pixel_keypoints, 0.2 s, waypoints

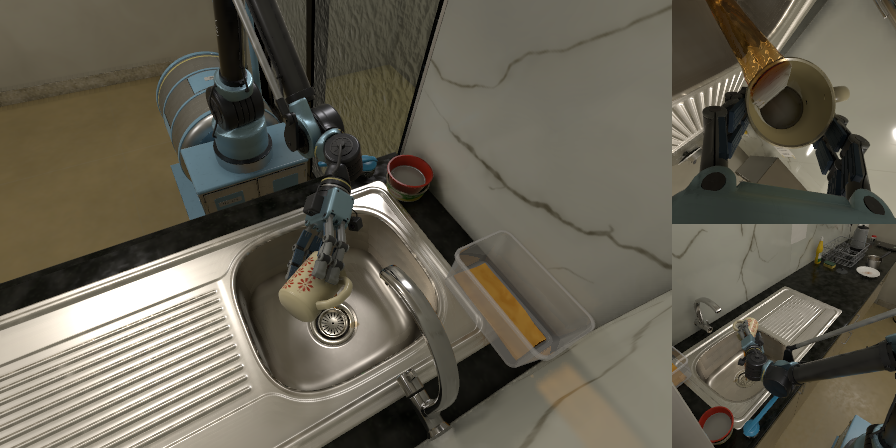R -42 88 618, -23 89 -40, 59 -20 -78, 79. Camera 1474, 7 -59 -80

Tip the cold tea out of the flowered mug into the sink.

R494485523466570485492559519
